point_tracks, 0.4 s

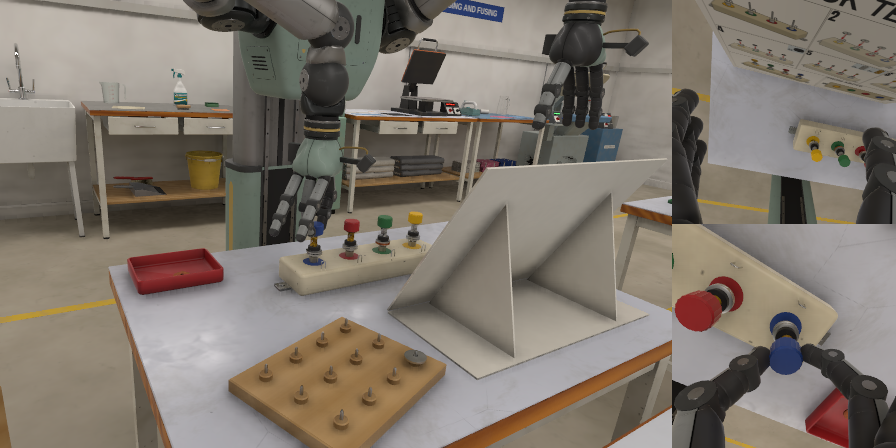R -33 -2 808, -6 95 31, -40 26 -88, 22, tips 0 -19 146, 23 104 128, 0 21 148, -23 104 128. L 375 -174 782, -7 95 31, -76 15 -63, 126, tips 0 76 145, 23 -74 147, 0 -74 147, -23 -74 147. Base. Camera 357, 7 -95 -30
0: (319.6, 152.4, 0.771)
1: (321.2, 218.9, 0.826)
2: (310.4, 225.2, 0.790)
3: (0.000, -0.019, 0.146)
4: (0.023, 0.104, 0.128)
5: (0.000, 0.021, 0.148)
6: (-0.023, 0.104, 0.128)
10: (577.4, 41.0, 0.746)
11: (539.6, 118.4, 0.736)
12: (579.8, 117.9, 0.829)
13: (0.000, 0.076, 0.145)
14: (0.023, -0.074, 0.147)
15: (0.000, -0.074, 0.147)
16: (-0.023, -0.074, 0.147)
base: (0.000, 0.000, 0.000)

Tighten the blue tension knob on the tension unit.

0: (318.4, 153.1, 0.771)
1: (322.4, 222.5, 0.811)
2: (306.3, 222.9, 0.804)
3: (0.000, -0.014, 0.142)
4: (0.023, 0.104, 0.129)
5: (0.000, 0.007, 0.142)
6: (-0.023, 0.104, 0.129)
10: (577.3, 41.3, 0.746)
11: (539.6, 118.6, 0.736)
12: (579.7, 118.1, 0.829)
